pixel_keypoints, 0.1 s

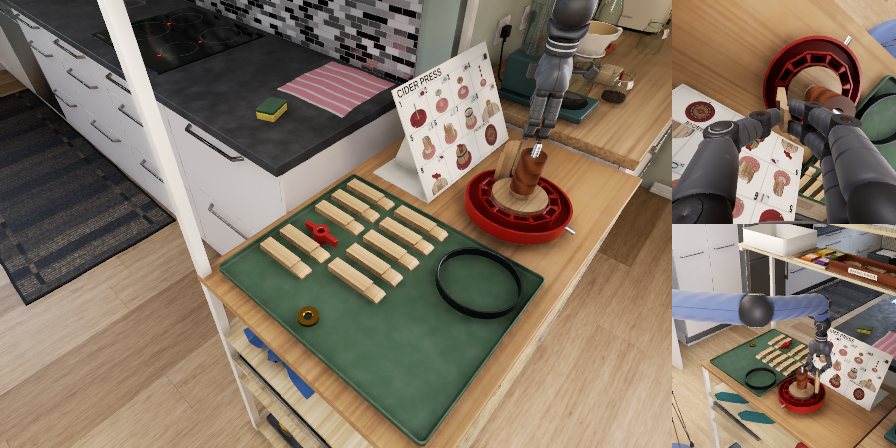R 462 -222 998, 1 74 67, -25 65 -72, 5, tips 0 -15 176, 15 12 178, -15 12 178. Base. Camera 736, -1 -72 -69

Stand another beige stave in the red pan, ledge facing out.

R710284502693355499694361504t500513494i500489496m500489496 B500500500
